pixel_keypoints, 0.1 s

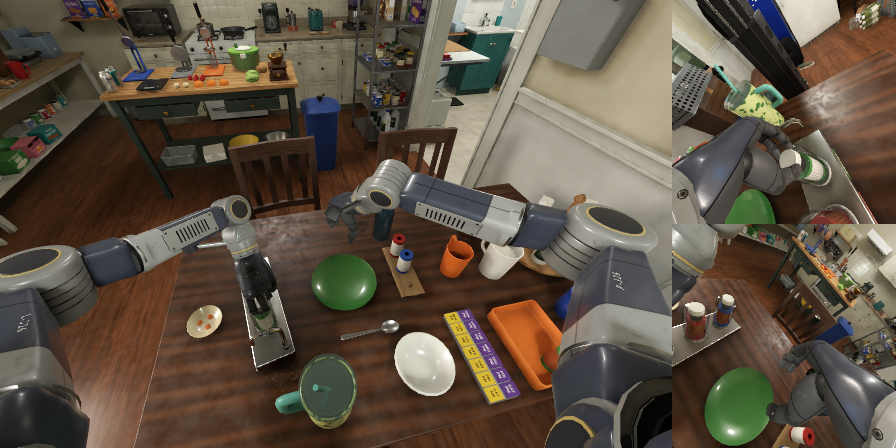R 16 16 670, 0 70 71, -58 -58 57, 57, tips 15 11 124, 24 83 126, 6 83 125, -10 40 66, -22 39 60. L -195 194 653, 1 70 71, -45 -63 63, 20, tips 25 -29 124, 26 -66 126, 2 -62 125, -10 -43 56, -22 -42 51. Base. Camera 778, 0 -70 -71

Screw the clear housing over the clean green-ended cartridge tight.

R506453499t500500500i500501500m500500500r500500500l500500500 L410574498419608492423621506t489461480i494525490m503519490r500501500l500500500 B500500500
